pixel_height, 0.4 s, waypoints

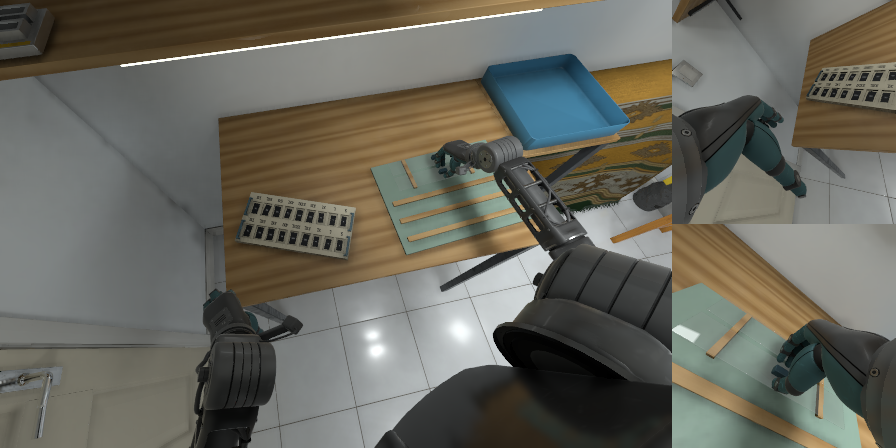R 340 718 509, 0 100 0, -28 0 96, 26, tips 15 26 125, 24 67 125, 6 67 125, -10 40 66. L -181 576 54, 0 100 0, 71 0 -71, 96, tips 15 12 123, 21 -106 124, 4 -106 125, -13 -107 122. Base. Head -45 66. Camera 755, 0 91 41, 100 0 0

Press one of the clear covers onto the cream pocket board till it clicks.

R443168037500500500487t500506499i500494500m500494500r500500500 B500500500 E501500
